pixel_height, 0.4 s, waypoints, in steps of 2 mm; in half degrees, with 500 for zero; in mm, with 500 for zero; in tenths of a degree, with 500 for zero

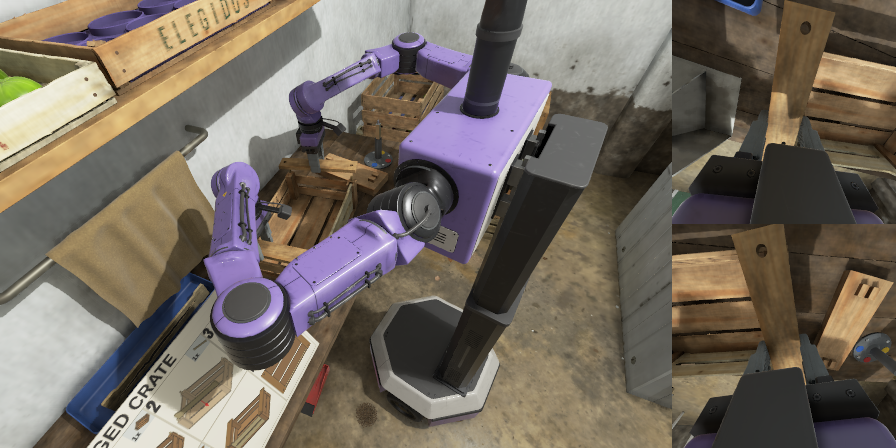R -117 620 817, 0 100 0, 20 0 98, 43. L -246 625 503, -1 100 0, 31 0 95, 43. Base. Camera 1628, -7 74 67, 100 10 0

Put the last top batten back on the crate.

R318166495500513500490 L271250496500501499490 B500500500
